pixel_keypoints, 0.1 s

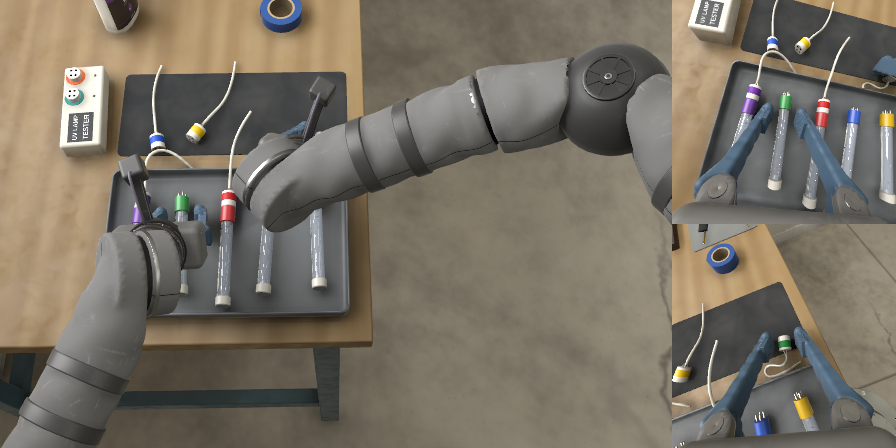R -21 -117 1012, 15 -31 94, 97 20 -9, 33. L -202 -4 961, -4 -21 98, 100 -6 3, 34. Camera 903, 0 -40 -92

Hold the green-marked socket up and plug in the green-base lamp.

R467400501469368500498376501 L327526501352494500337494501
